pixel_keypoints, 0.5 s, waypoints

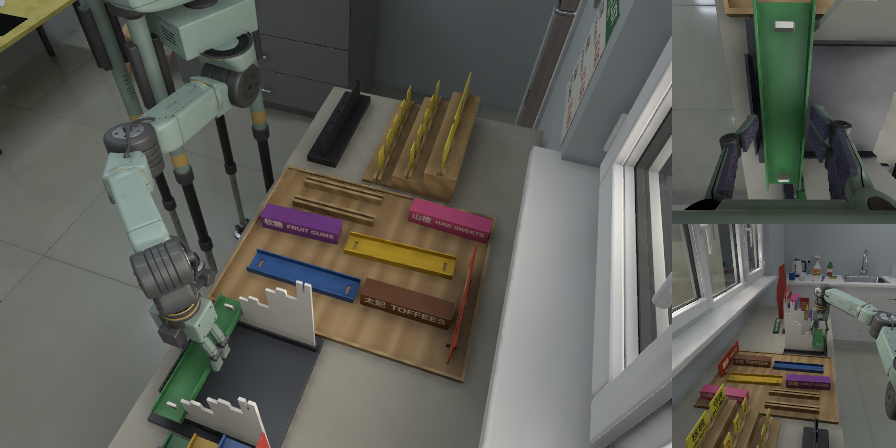R -239 221 885, 1 65 76, 94 25 -23, 64. Base. Camera 897, 0 -64 -76

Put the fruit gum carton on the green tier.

R345608485346651489382673487 B500500500
